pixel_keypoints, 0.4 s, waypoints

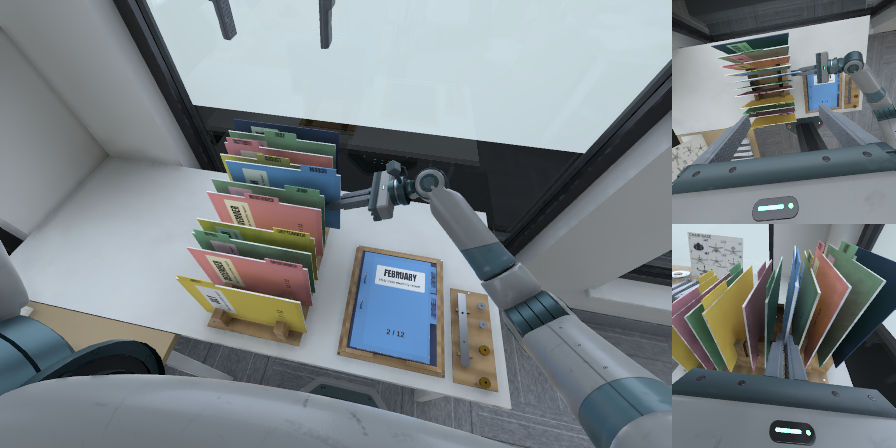R -9 -54 762, -88 13 45, 20 -77 61, 4. L -82 -262 384, 0 58 81, 98 16 -12, 128. Base. Head 12 54. Camera 818, 0 -58 -82

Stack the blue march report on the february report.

R604443403553460411554452405 L420086497493219498390205498 B500500500
